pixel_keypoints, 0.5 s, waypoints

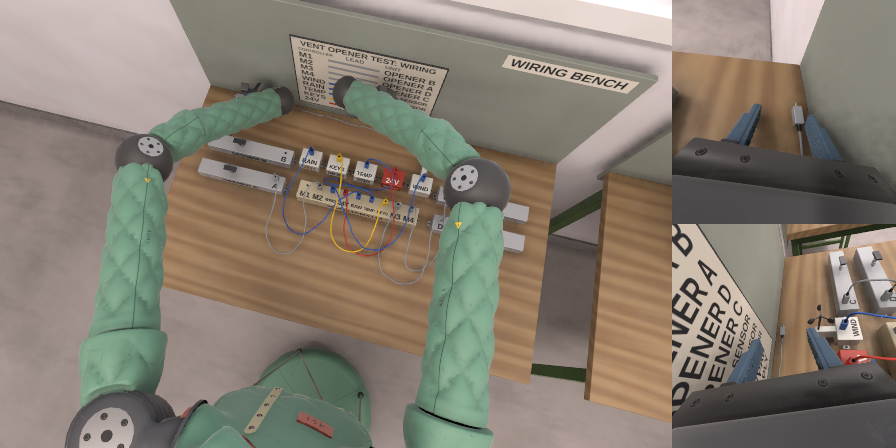R 205 -307 1225, 82 20 54, -5 96 -28, 62. L -322 -416 1415, -73 -19 66, 45 -86 24, 62. Base. Camera 1265, 0 -28 -96

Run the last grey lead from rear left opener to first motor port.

R537321500568324500568361500 L425316503410302502398330503 B500500500
